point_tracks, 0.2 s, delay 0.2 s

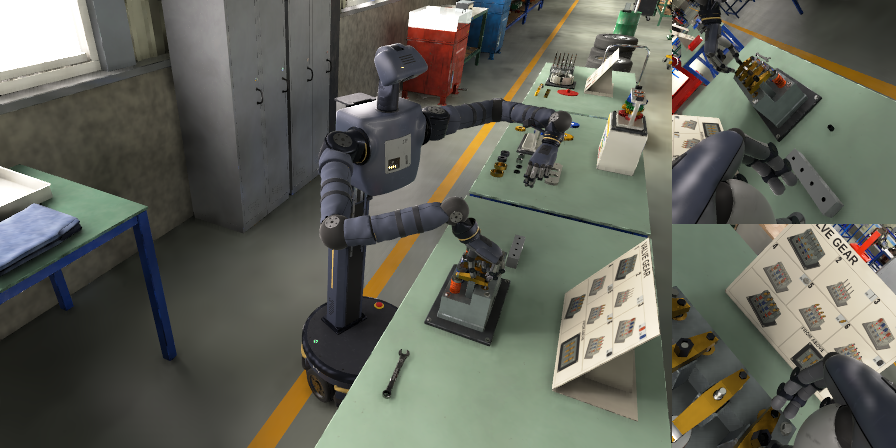R 399 137 1309, -3 85 52, 98 11 -14, 26, tips 12 25 124, 24 67 126, 6 66 125, -10 40 66, -21 39 60. L 685 -148 1674, -3 85 52, 62 -40 67, 23, tips 15 -27 124, 24 -66 125, 6 -66 125, -9 -40 66, -21 -39 59. Base. Camera 1823, 3 -85 -53
0: (489.4, 236.5, 1.247)
1: (472.3, 272.1, 1.312)
2: (489.5, 274.3, 1.306)
3: (0.012, 0.025, 0.124)
4: (0.024, 0.067, 0.126)
5: (0.006, 0.066, 0.125)
6: (-0.010, 0.040, 0.066)
7: (-0.021, 0.039, 0.060)
10: (539.1, 148.8, 1.612)
11: (532.7, 178.7, 1.689)
12: (528.3, 182.8, 1.660)
13: (0.015, -0.027, 0.124)
14: (0.024, -0.066, 0.125)
15: (0.006, -0.066, 0.125)
16: (-0.009, -0.040, 0.066)
17: (-0.021, -0.039, 0.059)
base: (0.000, 0.000, 0.000)

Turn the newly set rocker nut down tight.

0: (486.5, 233.4, 1.258)
1: (469.6, 268.9, 1.324)
2: (486.9, 271.0, 1.317)
3: (0.015, 0.026, 0.125)
4: (0.023, 0.067, 0.126)
10: (539.0, 148.7, 1.612)
11: (532.6, 178.6, 1.689)
12: (528.3, 182.7, 1.660)
14: (0.024, -0.066, 0.126)
